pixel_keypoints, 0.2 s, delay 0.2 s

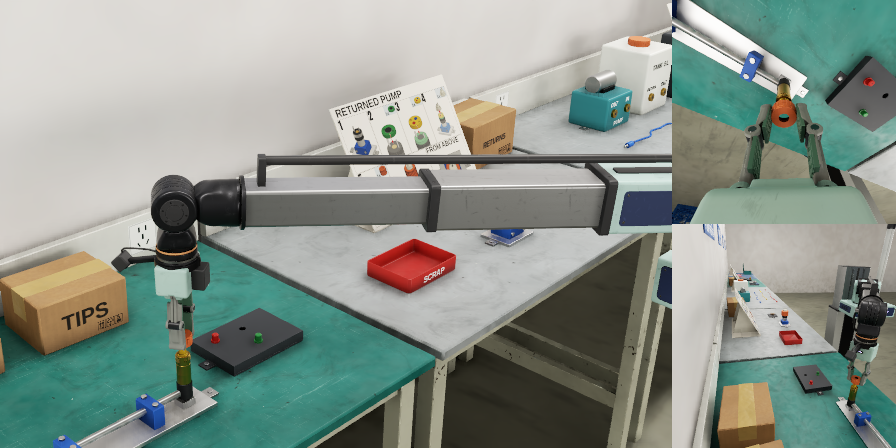R -247 176 1530, -2 91 42, 17 -41 89, 30. Base. Camera 949, 2 -91 -42

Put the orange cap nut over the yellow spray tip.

R342573503345676512349667494 B500500500
